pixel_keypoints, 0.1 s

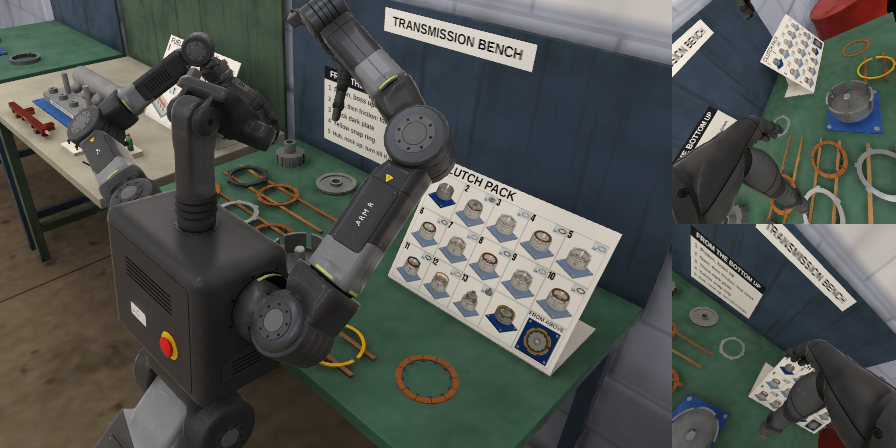R 43 -231 1170, -3 84 54, 72 -35 59, 96, tips 15 -12 123, 21 106 124, 4 106 125, -13 107 122, -28 104 102. L -207 -206 1386, -2 84 53, -99 -8 8, 96, tips 15 12 123, 21 -106 124, 4 -106 125, -13 -107 122, -28 -104 102. Base. Camera 1713, 2 -84 -55

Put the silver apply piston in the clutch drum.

R519233487497336489537314489 L405294490385365491433370491 B499499501
